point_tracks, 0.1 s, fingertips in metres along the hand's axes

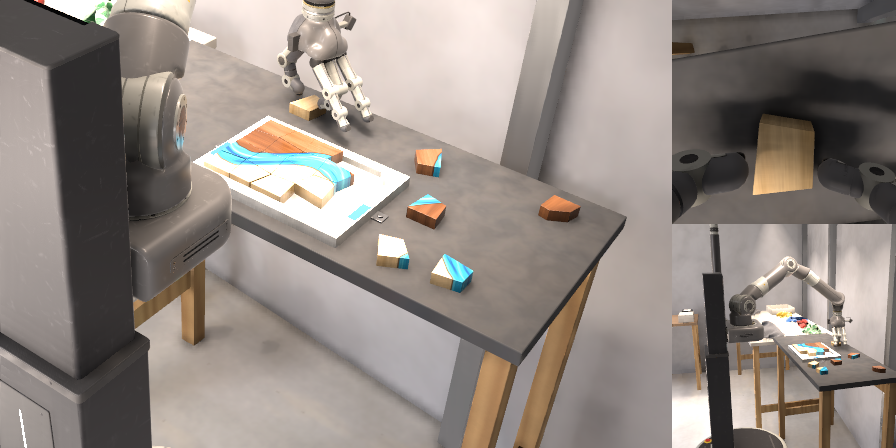R -49 -242 1838, -9 80 59, 69 48 -54, 47, tips 0 -37 158, 30 124 157, 0 34 160, -30 124 157. Base. Camera 926, 9 -80 -59
0: (314.6, 41.6, 1.767)
1: (298.1, 91.2, 1.856)
2: (321.4, 105.3, 1.820)
3 thumb: (0.000, -0.037, 0.158)
4 index: (0.030, 0.124, 0.157)
5 middle: (0.000, 0.034, 0.160)
6 ring: (-0.030, 0.124, 0.157)
base: (0.000, 0.000, 0.000)

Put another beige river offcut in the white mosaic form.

0: (314.5, 44.8, 1.770)
1: (298.8, 94.5, 1.858)
2: (320.7, 107.8, 1.824)
3 thumb: (0.000, -0.036, 0.157)
4 index: (0.030, 0.125, 0.158)
5 middle: (0.000, 0.032, 0.159)
6 ring: (-0.030, 0.124, 0.158)
